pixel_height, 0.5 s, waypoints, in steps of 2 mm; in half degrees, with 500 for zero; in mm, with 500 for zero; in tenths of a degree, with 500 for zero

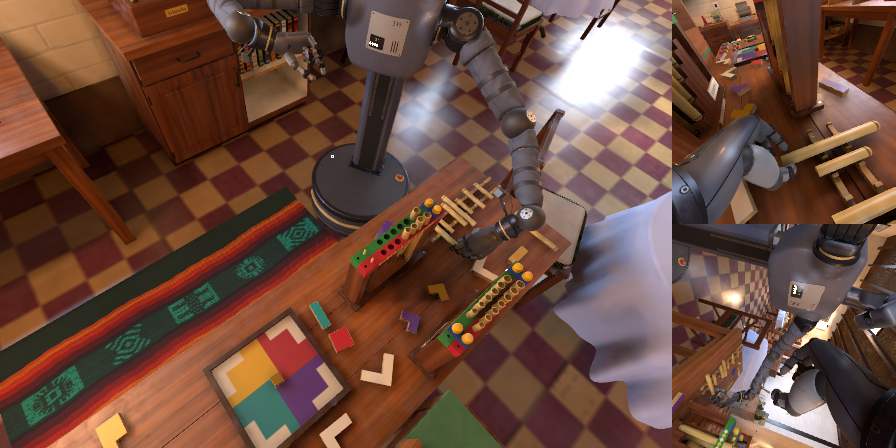R -5 609 868, 69 44 -57, 65 -2 76, 14, tips 15 27 124, 15 67 125, 6 43 74, -10 40 66, -21 39 60. L 453 943 538, -28 90 32, 77 0 64, 12, tips 15 -28 124, 15 -67 125, 7 -44 74, -10 -40 66, -21 -39 59. Base. Camera 1730, 7 84 53, 100 -8 0

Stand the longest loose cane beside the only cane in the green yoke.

R316073561500500500501t500500500i500500500m500500500r500500500l500499499 L455244390500500500489t500492500i500507500m500500500r500500500l500500499 B500500500
